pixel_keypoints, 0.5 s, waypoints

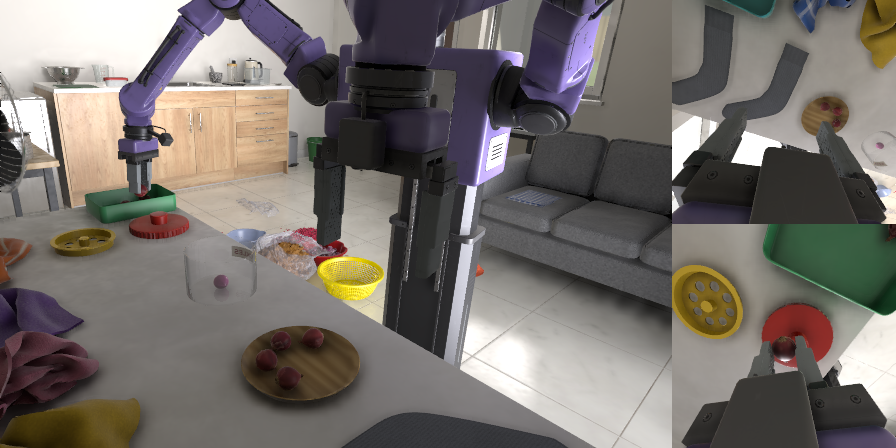R -497 -95 1168, -9 95 29, 23 -27 94, 31. L 36 18 418, -5 94 35, -81 -24 54, 94. Base. Camera 1234, 5 -94 -35

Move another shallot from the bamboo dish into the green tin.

R312371629304434632319433615 L549327500 B500500500
